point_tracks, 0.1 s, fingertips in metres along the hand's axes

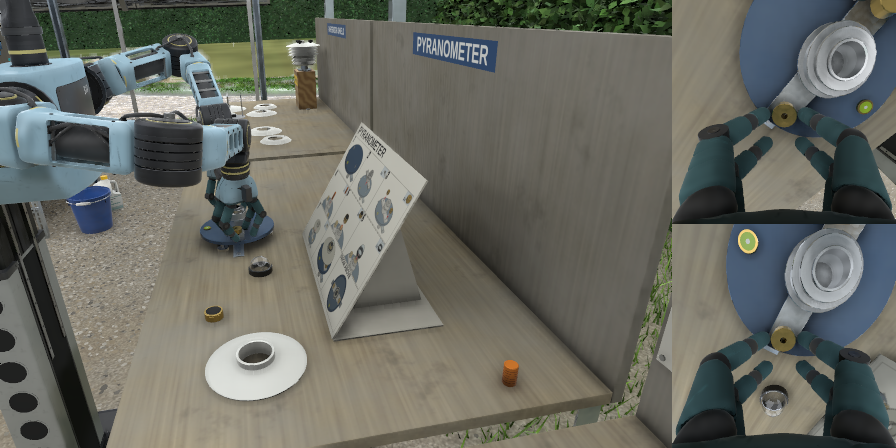R -215 15 1081, -2 88 47, 78 -29 56, 28, tips 19 -22 131, 19 22 131, -19 21 131, -19 -21 131. L -265 -45 1221, 9 93 34, -63 32 -70, 28, tips 19 22 131, 19 -22 131, -19 -21 131, -19 21 131. Base. Camera 498, -3 -91 -41
0: (235.2, 180.1, 1.025)
1: (229.8, 232.6, 1.068)
2: (248.7, 226.4, 1.095)
3 thumb: (0.019, -0.022, 0.131)
4 index: (0.019, 0.022, 0.131)
5 middle: (-0.019, 0.021, 0.131)
6 ring: (-0.019, -0.021, 0.131)
10: (222.1, 158.7, 1.180)
11: (222.8, 208.0, 1.204)
12: (237.7, 202.4, 1.238)
13 thumb: (0.019, 0.022, 0.131)
14 index: (0.019, -0.022, 0.131)
15 middle: (-0.019, -0.021, 0.131)
16 ring: (-0.019, 0.021, 0.131)
base: (0.000, 0.000, 0.000)

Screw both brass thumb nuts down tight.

0: (235.8, 177.1, 1.037)
1: (234.3, 231.8, 1.066)
2: (248.5, 224.0, 1.104)
6 ring: (-0.019, -0.022, 0.131)
10: (222.4, 159.3, 1.166)
11: (223.8, 208.9, 1.194)
12: (232.9, 202.0, 1.235)
15 middle: (-0.019, -0.022, 0.131)
